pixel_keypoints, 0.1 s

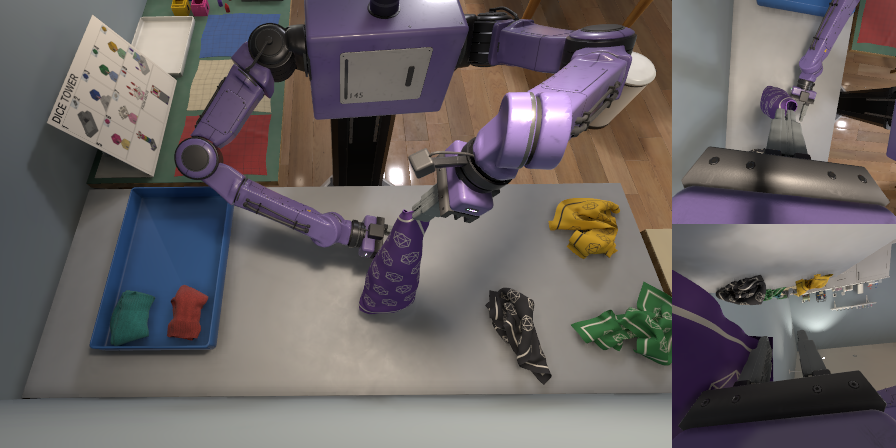R 184 49 891, 98 18 10, 12 -90 42, 38. L 138 -20 562, -33 38 86, 5 -91 42, 2. Base. Camera 1757, -1 -42 -91

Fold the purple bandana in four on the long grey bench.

R526517499571546498572514498 L636423500586473498586487502
